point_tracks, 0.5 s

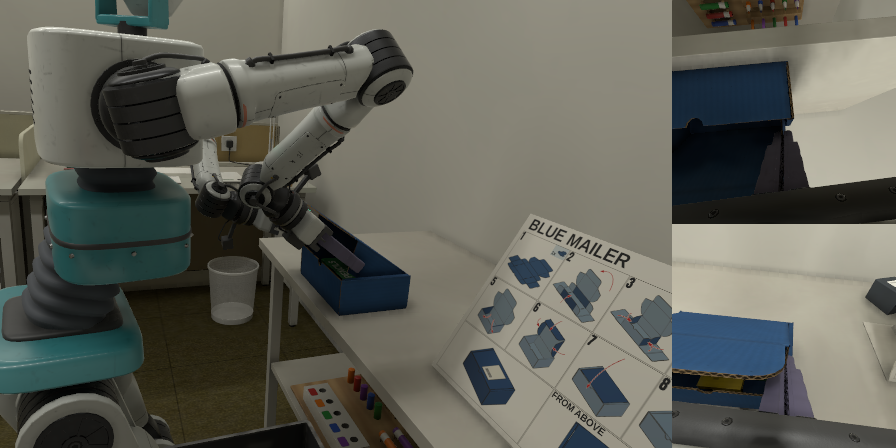R 39 79 1018, 68 56 47, 36 31 -88, 2. L -43 22 1202, 84 28 47, -41 -23 88, 2. Base. Camera 447, 8 -96 -27
0: (312.2, 229.3, 0.961)
1: (352.4, 260.7, 1.027)
2: (356.7, 264.9, 1.008)
10: (270.8, 217.6, 1.146)
11: (314.8, 231.3, 1.212)
12: (318.4, 233.6, 1.193)
base: (0.000, 0.000, 0.000)

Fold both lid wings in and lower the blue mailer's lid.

0: (312.2, 229.0, 0.960)
1: (351.2, 258.8, 1.033)
2: (358.2, 265.7, 1.002)
10: (271.2, 217.8, 1.147)
11: (315.2, 231.6, 1.212)
12: (318.5, 233.7, 1.194)
